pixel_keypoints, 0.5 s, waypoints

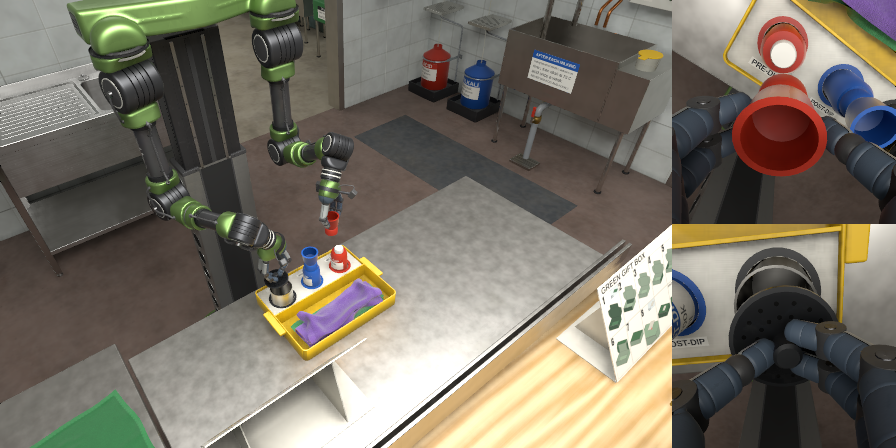R -184 155 1460, 3 76 65, -80 41 -44, 5, tips 0 -13 144, 12 9 146, -12 10 146. L -17 -15 1495, 3 76 65, -39 61 -69, 39, tips 0 27 144, 12 -28 147, -12 -29 147. Base. Camera 1216, -3 -76 -65

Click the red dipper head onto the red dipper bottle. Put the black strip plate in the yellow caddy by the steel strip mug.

R435531500442572499437576502t500523488i500479489m500478489 L494462525493512527498499520t500473490i500526491m500526491 B500500500
